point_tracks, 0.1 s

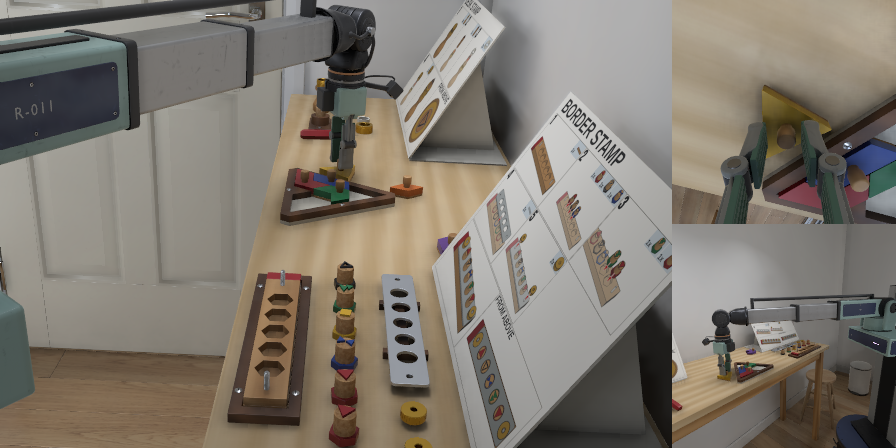R 10 -120 1370, -5 91 42, 37 41 -83, 28. Base. Camera 502, 5 -91 -42
0: (344.3, 90.4, 1.320)
1: (335.7, 151.6, 1.390)
2: (345.7, 160.5, 1.350)
base: (0.000, 0.000, 0.000)

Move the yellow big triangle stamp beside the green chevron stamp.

0: (343.7, 93.5, 1.322)
1: (335.1, 154.5, 1.392)
2: (345.1, 163.4, 1.352)
